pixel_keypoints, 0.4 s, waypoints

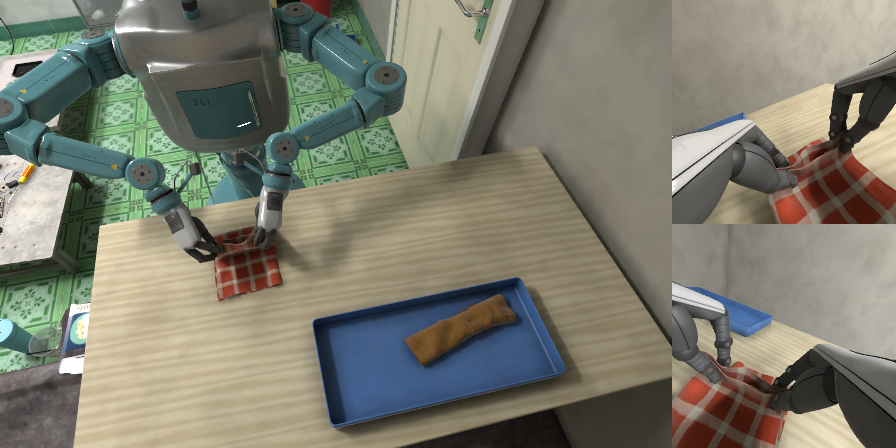R -274 60 924, 45 47 76, 21 77 -60, 0, tips 16 40 126, 26 50 126, 2 49 126. L -182 37 936, -38 63 67, -21 -77 60, 0, tips 13 -38 125, 17 -52 126, 4 -52 126. Base. Camera 877, -2 -54 -84

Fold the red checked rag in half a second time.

R342499500380531500381542500t501525490i494487494m502492496 L435470500421516500422526500t504475490i503517494m500508496 B522502500
